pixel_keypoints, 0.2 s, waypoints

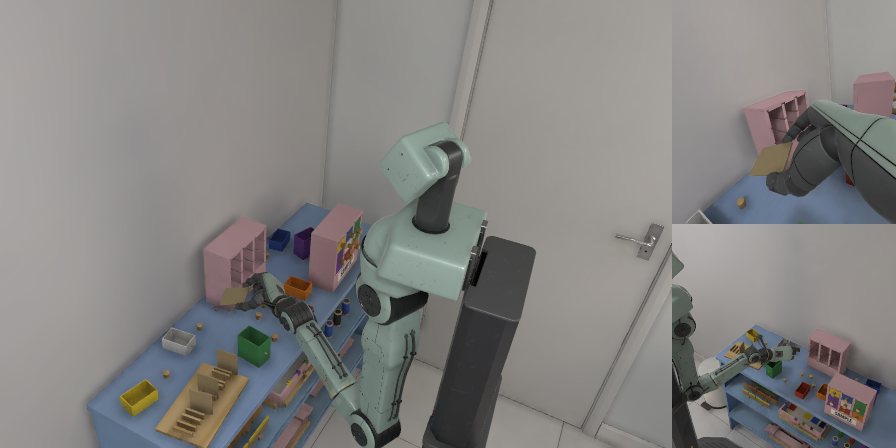R -273 211 1795, -79 29 54, 17 -74 65, 37, tips 20 18 149, 19 94 150, 8 55 76, -14 52 68. Base. Camera 1375, 8 -82 -57

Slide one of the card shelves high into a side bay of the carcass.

R445588512412604513417589508t500515498i501486498m500500500r500500500
